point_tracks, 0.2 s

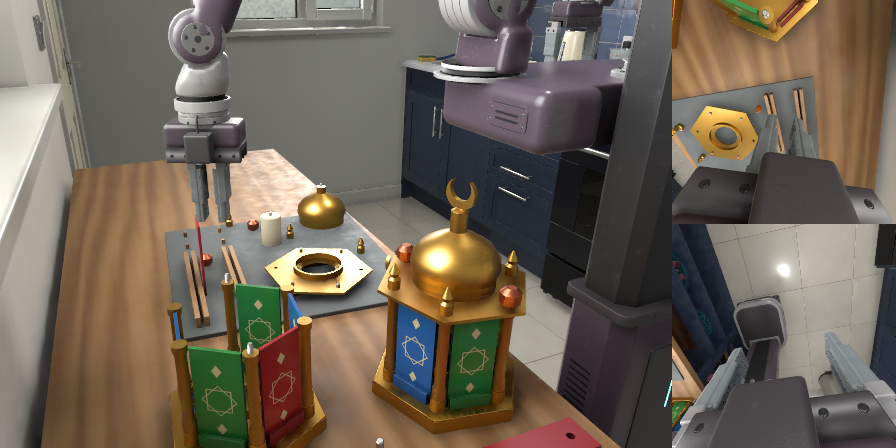R 506 -350 1178, 0 92 39, 92 -15 36, 94. L -167 -18 738, 0 93 38, -100 -1 3, 18. Base. Camera 464, 0 -92 -39
0: (577.5, 1.9, 1.132)
1: (547.5, 62.9, 1.158)
2: (587.9, 60.4, 1.199)
10: (203.8, 121.7, 0.693)
11: (198.3, 209.5, 0.739)
12: (226.1, 209.7, 0.738)
base: (0.000, 0.000, 0.000)

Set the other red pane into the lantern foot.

10: (195.8, 120.2, 0.739)
11: (190.3, 203.2, 0.784)
12: (217.1, 202.3, 0.787)
